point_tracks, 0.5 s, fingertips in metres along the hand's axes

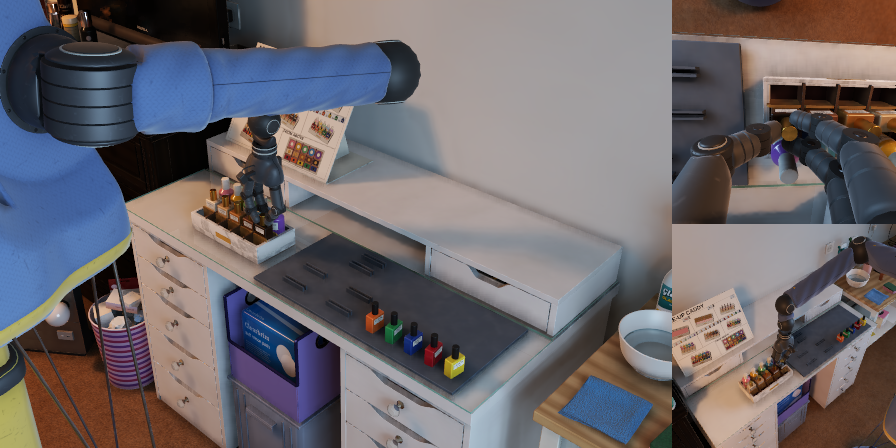R -177 -20 2029, -4 83 56, -70 -42 57, 2, tips 0 -13 176, 15 16 178, -15 8 177. Base. Camera 1136, -1 -86 -51
0: (263.7, 173.5, 1.962)
1: (266.9, 216.9, 2.023)
2: (261.1, 213.2, 2.036)
3 thumb: (0.000, -0.013, 0.176)
4 index: (0.015, 0.016, 0.178)
5 middle: (-0.015, 0.008, 0.177)
base: (0.000, 0.000, 0.000)

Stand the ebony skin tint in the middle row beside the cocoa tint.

0: (264.0, 175.2, 1.964)
1: (266.9, 218.2, 2.026)
2: (261.7, 214.8, 2.037)
3 thumb: (0.000, -0.014, 0.176)
4 index: (0.015, 0.015, 0.178)
5 middle: (-0.015, 0.007, 0.177)
